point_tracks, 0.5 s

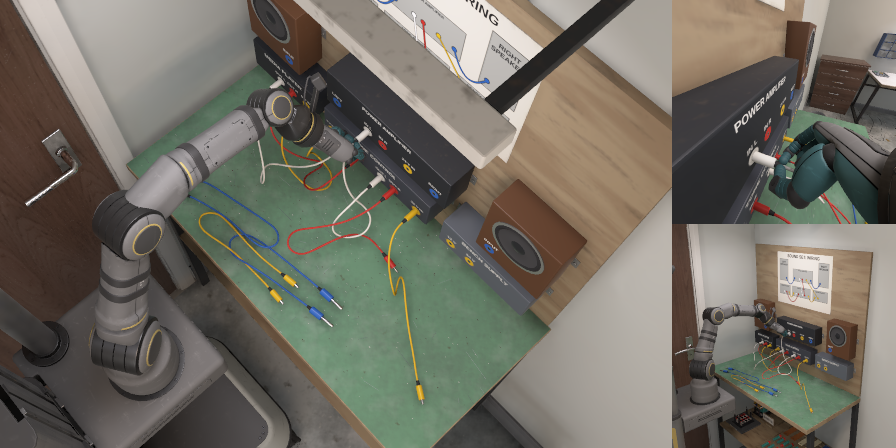R 37 -150 1527, 38 -13 91, 64 75 -16, 0, tips 14 30 91, 16 44 92, 6 38 53. Base. Camera 1593, 0 -39 -92
0: (329.5, 146.1, 1.417)
1: (351.0, 139.4, 1.528)
2: (357.9, 147.2, 1.525)
3: (0.014, 0.030, 0.091)
4: (0.016, 0.044, 0.092)
5: (0.006, 0.038, 0.053)
base: (0.000, 0.000, 0.000)

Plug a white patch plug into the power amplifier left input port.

0: (329.0, 146.5, 1.416)
1: (349.0, 137.7, 1.528)
2: (359.2, 149.5, 1.523)
3: (0.014, 0.024, 0.090)
4: (0.015, 0.056, 0.091)
5: (0.005, 0.036, 0.062)
